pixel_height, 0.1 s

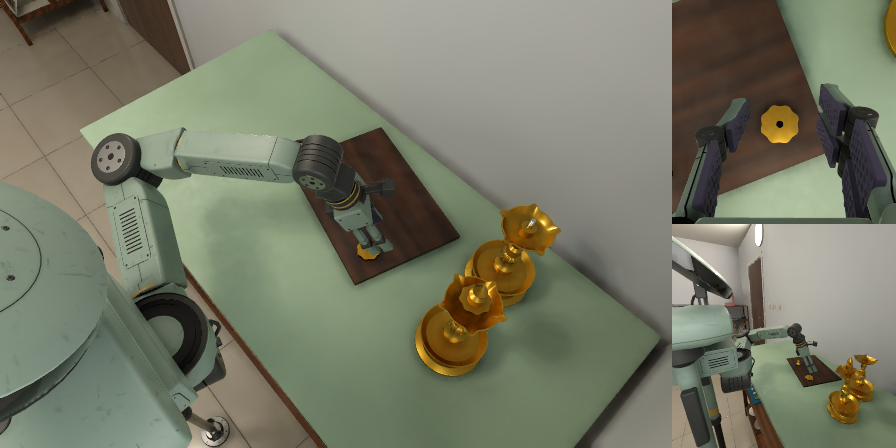R 76 798 473, 44 90 3, 7 0 -100, 58. Base. Camera 901, -1 85 52, 100 1 0

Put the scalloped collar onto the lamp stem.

R369236077500500502500 B500500500
